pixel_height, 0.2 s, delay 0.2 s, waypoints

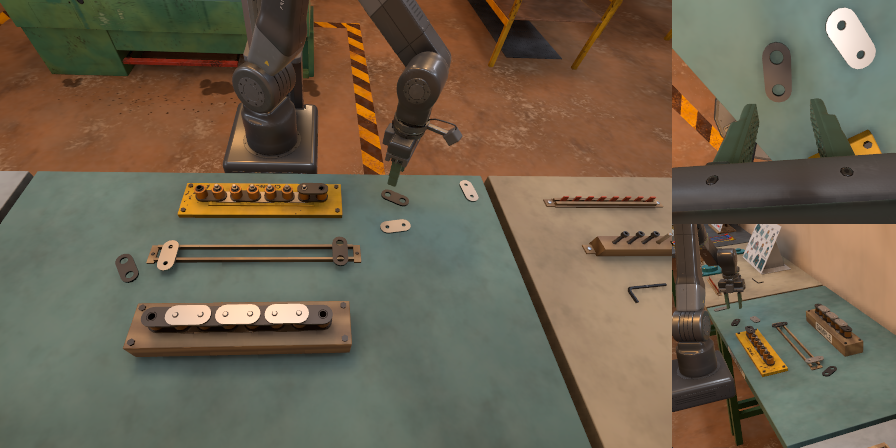R 166 537 551, -1 100 0, -43 -1 -90, 45. Base. Camera 626, 4 80 60, 100 -5 0

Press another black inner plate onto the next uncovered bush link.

R399178069500505499500 B500500500
